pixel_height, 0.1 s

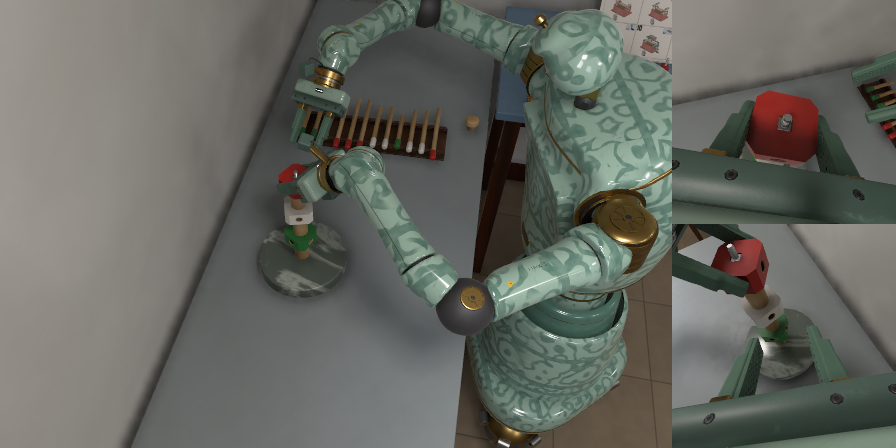R -73 967 1018, -34 62 -71, -90 0 43, 46. L -91 958 902, -60 62 51, 65 1 76, 58. Base. Camera 1232, -1 77 63, 100 1 0

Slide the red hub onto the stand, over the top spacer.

R305141265500500500500 L294178274500499500516 B500500500
